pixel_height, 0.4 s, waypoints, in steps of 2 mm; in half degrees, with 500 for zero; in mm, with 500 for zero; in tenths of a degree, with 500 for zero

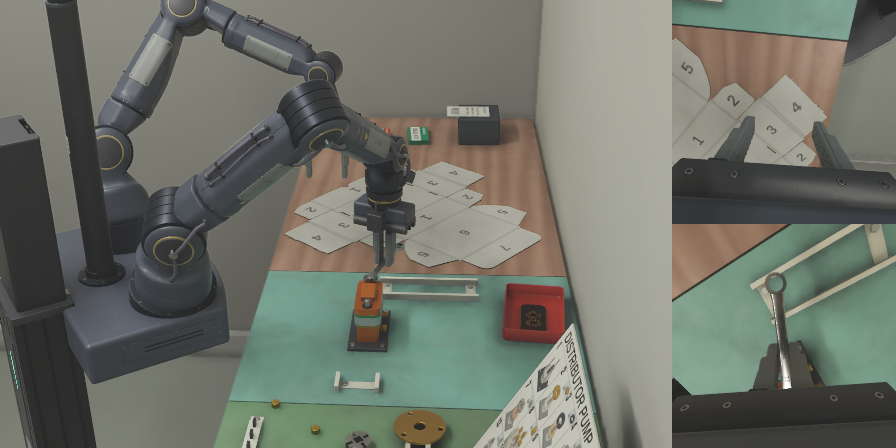R 67 948 1737, -1 100 0, 88 1 -48, 11. L -45 868 1982, 0 100 0, -100 0 10, 65. Base. Camera 1911, -1 45 89, 100 3 0

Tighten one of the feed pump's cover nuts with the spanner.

R391259481500527499489 L326170521 B500500500
